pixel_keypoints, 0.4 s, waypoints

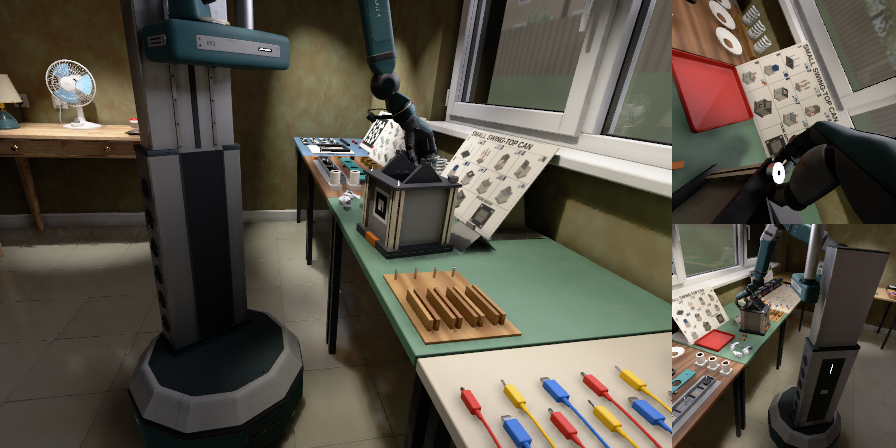R 240 -169 992, 11 99 8, 87 -13 47, 23, tips 15 27 124, 24 65 125, 7 64 125. Base. Camera 1095, 5 -93 -36

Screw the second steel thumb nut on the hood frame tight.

R580345499581410505587409494t503526491i498487496m499488495 B500500500
